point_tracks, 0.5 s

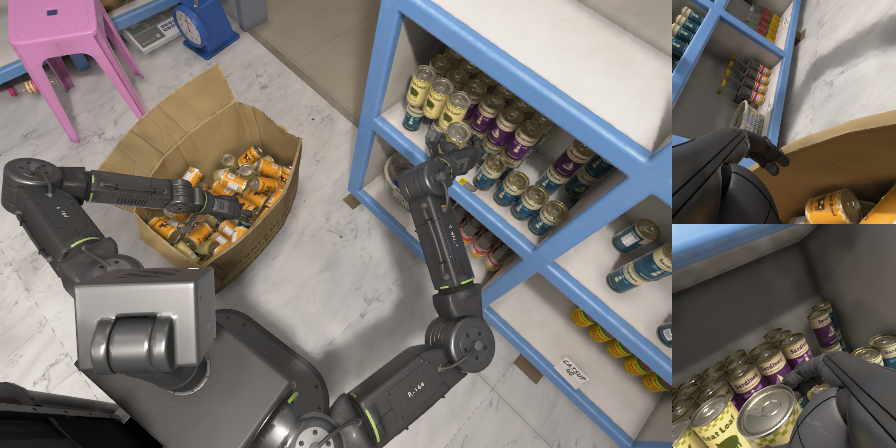R 264 -187 893, 2 -63 78, 100 8 4, 47, tips 13 11 104, 20 70 105, 5 70 105, -8 35 47, -18 35 42. L -295 -19 1180, -1 17 98, -100 -7 0, 66, tips 12 0 104, 20 -78 105, 5 -79 105, -8 -34 55, -18 -32 50. Base. Camera 1364, 7 -45 -89
0: (468.5, 166.1, 0.799)
1: (440.6, 136.3, 0.891)
2: (470.5, 139.0, 0.894)
3: (0.013, 0.011, 0.104)
4: (0.020, 0.070, 0.105)
5: (0.005, 0.070, 0.105)
6: (-0.008, 0.035, 0.047)
7: (-0.018, 0.035, 0.042)
10: (222.2, 207.7, 1.062)
11: (218.1, 215.5, 1.180)
12: (247.7, 217.4, 1.180)
13: (0.012, 0.000, 0.104)
14: (0.020, -0.078, 0.105)
15: (0.005, -0.079, 0.105)
16: (-0.008, -0.034, 0.055)
17: (-0.018, -0.032, 0.050)
base: (0.000, 0.000, 0.000)

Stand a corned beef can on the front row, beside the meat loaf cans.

0: (468.4, 166.0, 0.799)
1: (443.8, 136.5, 0.892)
2: (467.1, 138.6, 0.894)
3: (0.017, 0.046, 0.094)
4: (0.019, 0.051, 0.102)
5: (0.005, 0.052, 0.101)
10: (223.3, 220.1, 1.135)
11: (218.5, 227.8, 1.251)
12: (246.5, 229.4, 1.253)
13: (0.013, 0.000, 0.104)
17: (-0.018, -0.033, 0.049)
base: (0.000, 0.000, 0.001)
